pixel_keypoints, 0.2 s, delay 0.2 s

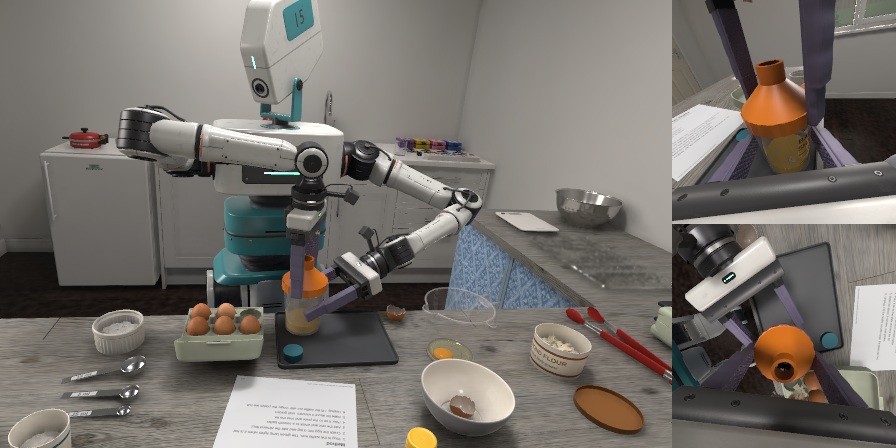R -67 119 901, -8 93 36, -22 33 -92, 94. L -74 172 918, -86 41 -32, -47 -33 82, 80. Base. Camera 537, 8 -94 -34

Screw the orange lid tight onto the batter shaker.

R470507499474571489459602507 L512579502457603494474632509 B500500500
